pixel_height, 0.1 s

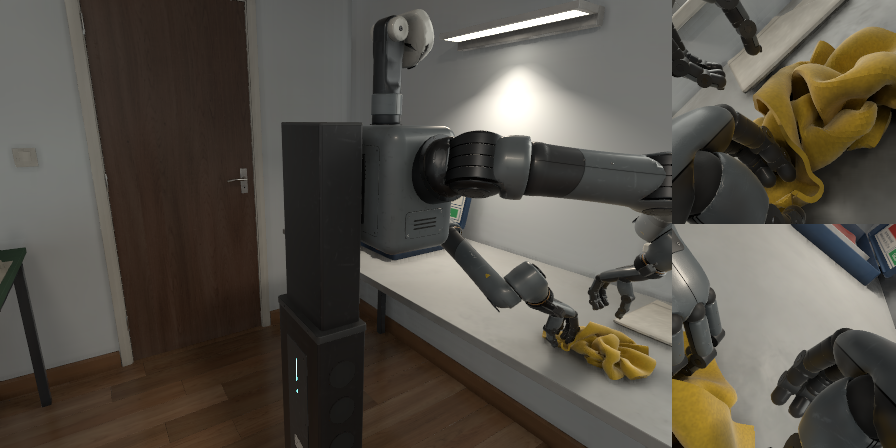R 703 467 916, 0 100 0, -40 0 92, 36, tips 17 20 124, 26 73 125, 6 73 124, -15 74 121. L 568 543 885, 9 99 6, -92 11 -38, 25, tips 18 -34 120, 26 -71 124, 6 -79 123, -16 -81 121. Base. Camera 561, 0 26 97, 100 0 0

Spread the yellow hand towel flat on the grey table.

R608307094t500500500i500501501m500500500r500500500 L558340016500500499480t501491498i500510498m500511500r501511500 B500500500
